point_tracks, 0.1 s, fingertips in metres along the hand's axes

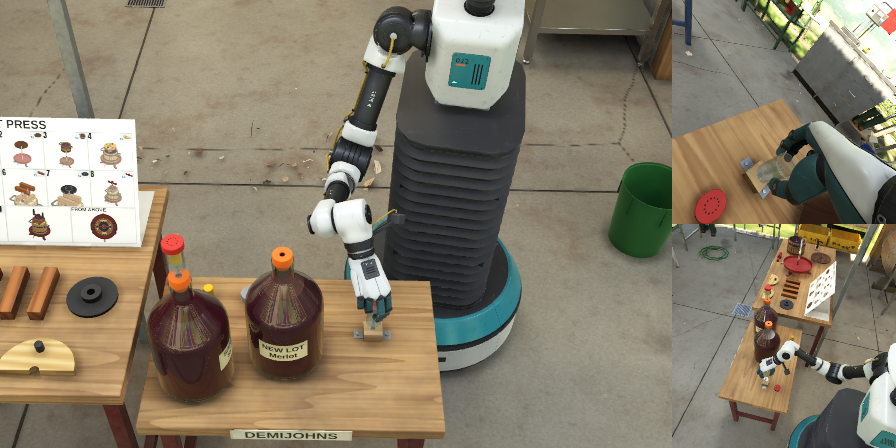R 88 186 1742, -2 70 72, 40 66 -64, 31, tips 15 23 125, 24 69 126, 6 69 126, -10 40 66, -22 39 59. Base. Camera 1483, 2 -70 -72
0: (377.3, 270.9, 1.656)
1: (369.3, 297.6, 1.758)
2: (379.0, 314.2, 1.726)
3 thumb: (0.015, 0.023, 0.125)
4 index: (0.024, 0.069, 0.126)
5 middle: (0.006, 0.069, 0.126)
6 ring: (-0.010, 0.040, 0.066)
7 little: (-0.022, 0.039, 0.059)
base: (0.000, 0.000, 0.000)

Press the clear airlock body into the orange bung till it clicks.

0: (377.3, 270.8, 1.656)
1: (370.8, 300.0, 1.753)
2: (377.5, 311.5, 1.731)
3 thumb: (0.016, 0.031, 0.123)
4 index: (0.023, 0.065, 0.125)
5 middle: (0.006, 0.066, 0.125)
7 little: (-0.021, 0.039, 0.059)
